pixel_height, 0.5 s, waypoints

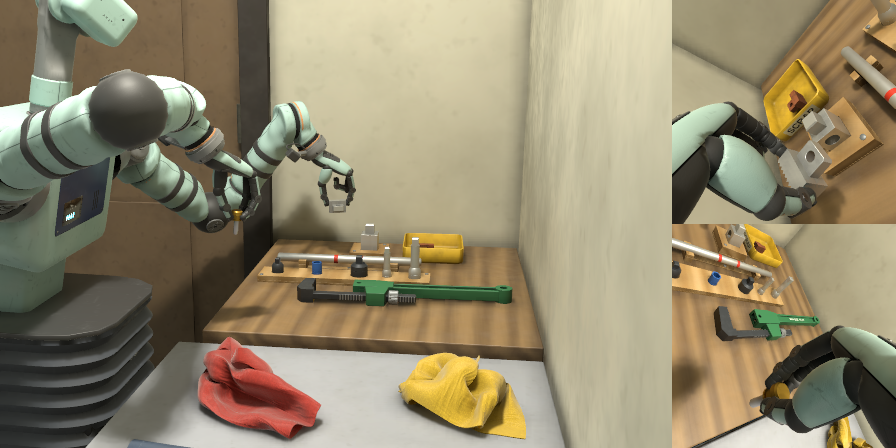R -164 300 1322, 0 100 0, 89 0 46, 7, tips 13 29 104, 20 48 105, 6 49 105. L 4 370 1754, 0 99 13, -100 1 -6, 19, tips 13 -17 104, 12 -60 105, 5 -37 54. Base. Camera 496, 0 23 97, 100 0 0

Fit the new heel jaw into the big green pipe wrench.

R235213196500500500493t501511497i499495498m499491495 L334208128497471502485t501486497i502513497m500500500 B500500500
